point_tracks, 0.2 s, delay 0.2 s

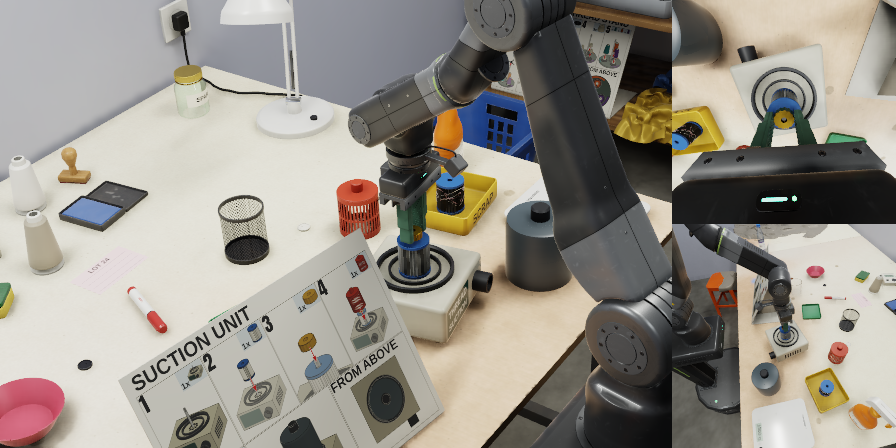R 122 8 1774, 8 83 55, -55 50 -67, 29. Camera 1157, -8 -83 -56
0: (408.5, 163.2, 1.708)
1: (419.8, 220.5, 1.790)
2: (404.3, 236.1, 1.758)

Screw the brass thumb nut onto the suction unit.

0: (408.0, 163.8, 1.708)
1: (421.7, 218.8, 1.795)
2: (401.3, 239.1, 1.753)
